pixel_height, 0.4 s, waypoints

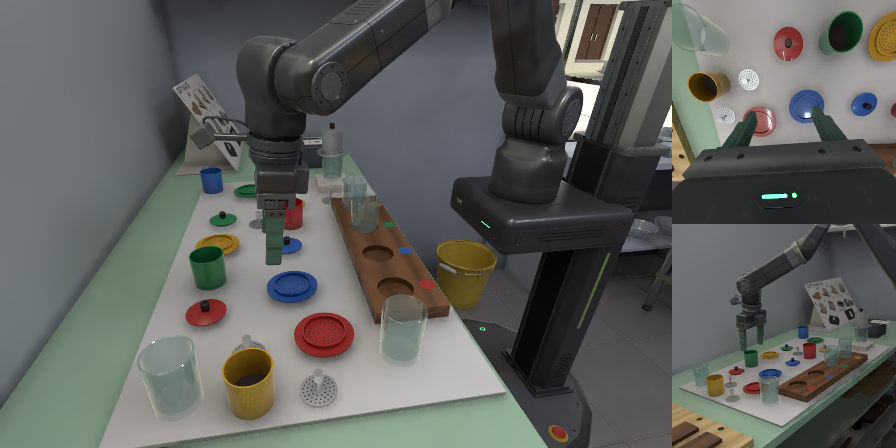R -91 265 461, -10 99 -2, -22 0 97, 79. Base. Camera 409, 0 46 89, 100 -1 0

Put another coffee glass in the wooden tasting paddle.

R175311129497479506500 B500500500
